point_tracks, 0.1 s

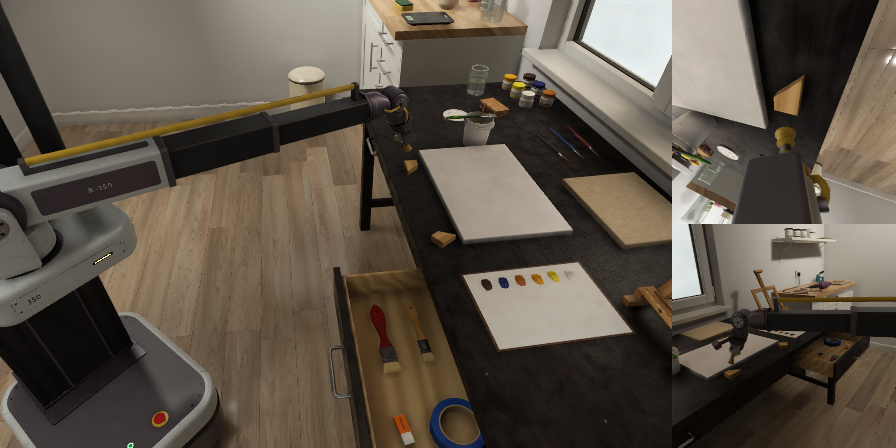R 224 -234 1395, 33 58 74, -87 49 0, 40. Camera 915, 0 -76 -65
0: (398.2, 119.1, 1.306)
1: (415.1, 143.5, 1.395)
2: (398.3, 152.9, 1.395)

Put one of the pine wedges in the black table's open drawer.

0: (401.0, 120.3, 1.312)
1: (415.9, 146.4, 1.402)
2: (399.0, 154.9, 1.399)
